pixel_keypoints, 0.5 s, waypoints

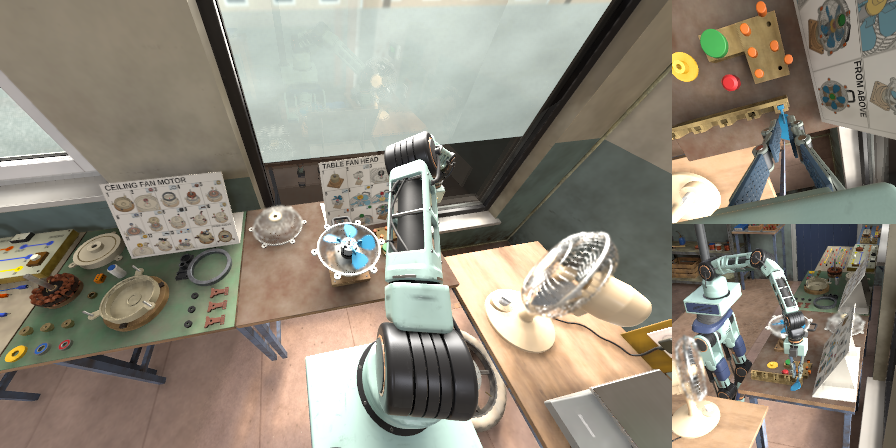R 351 -27 952, 1 66 75, -19 -74 65, 14. Base. Camera 789, 0 -66 -75

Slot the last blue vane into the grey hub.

R587463519 B500500500
